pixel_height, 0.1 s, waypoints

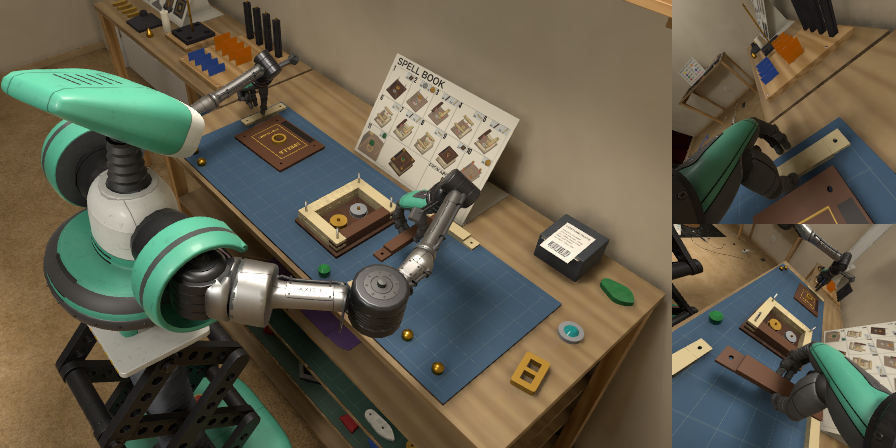R 169 970 973, 1 100 0, -62 0 78, 25, tips 15 27 124, 24 66 125, 6 67 125, -10 41 62, -21 40 56. L -242 1028 1580, 1 100 0, 64 0 -77, 36, tips 15 -21 124, 24 -72 125, 7 -72 126, -10 -40 66, -21 -39 59. Base. Camera 1081, 0 70 72, 100 0 0

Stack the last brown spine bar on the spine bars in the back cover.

R376206120500500500496t500503500i500498500m500499500r500500500l500500500 L257106053t500501500i500500500m500500500l499500499 B500500500
